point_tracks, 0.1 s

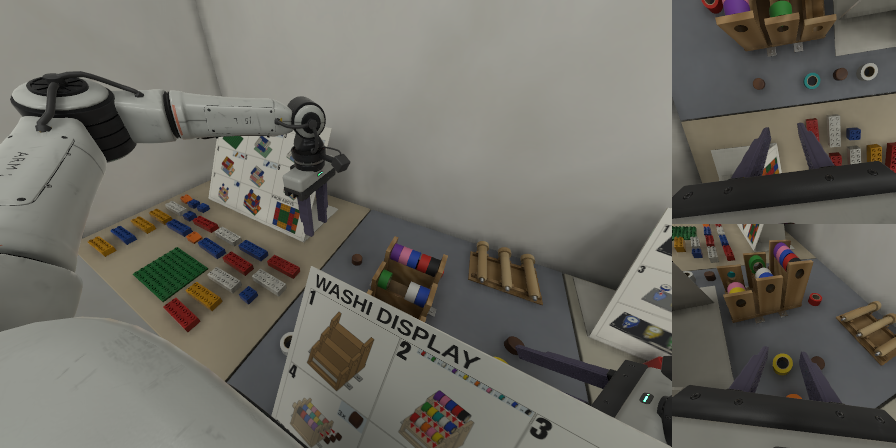R 323 252 404, -34 15 93, 88 -30 37, 58. L -52 0 580, 2 75 66, -52 57 -64, 50. Base. Camera 515, 0 -77 -63
0: (613.4, 401.5, 0.293)
1: (501.2, 374.6, 0.390)
2: (526.0, 351.5, 0.419)
10: (310.9, 182.7, 0.501)
11: (306.9, 231.0, 0.558)
12: (322.4, 215.7, 0.602)
base: (0.000, 0.000, 0.000)

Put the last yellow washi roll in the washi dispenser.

0: (605.3, 403.3, 0.303)
1: (497.7, 376.6, 0.399)
2: (522.2, 354.0, 0.428)
10: (311.0, 182.7, 0.501)
11: (306.9, 231.0, 0.558)
12: (322.5, 215.7, 0.602)
